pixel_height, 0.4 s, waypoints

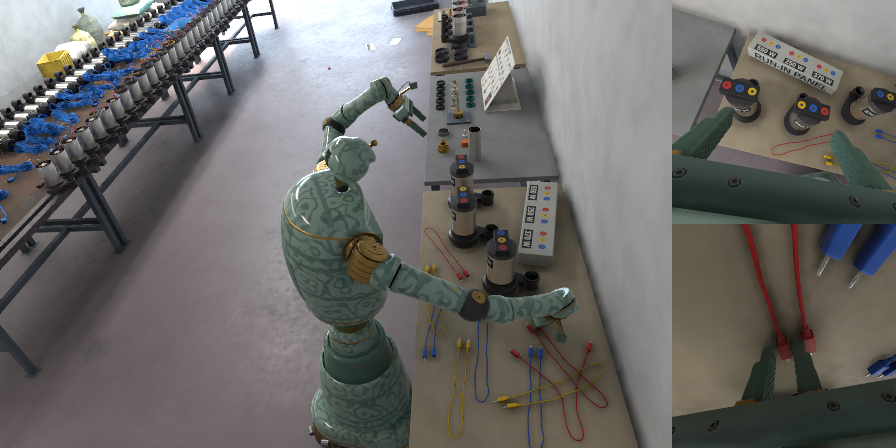R 438 1406 1145, -12 91 40, -96 0 -28, 21. L 165 951 1755, 64 77 -8, -11 -1 -99, 110. Base. Camera 1428, -10 61 79, 99 17 0

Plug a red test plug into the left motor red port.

R538324014500500500500 L422124477500500500500 B500500500
